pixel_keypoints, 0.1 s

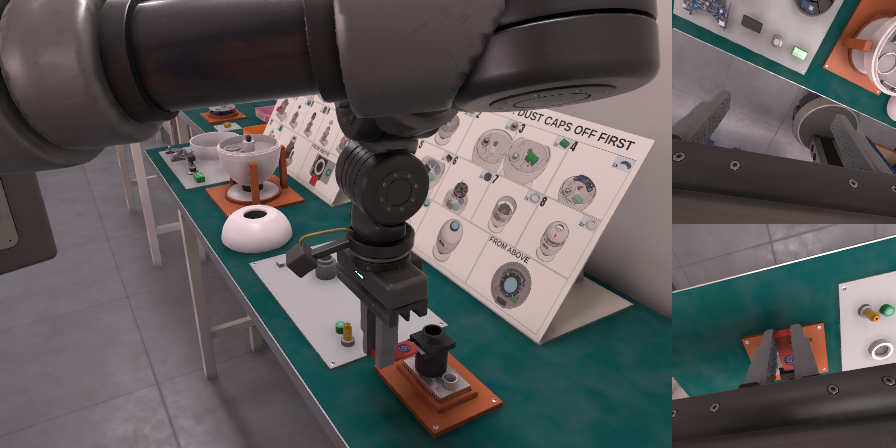R 48 142 638, 2 90 44, -47 -38 80, 17. L -373 -305 1221, 2 90 44, 63 33 -70, 110. Camera 1315, -2 -90 -45

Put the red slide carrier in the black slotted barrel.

R543549502547693513538678493 L320203500
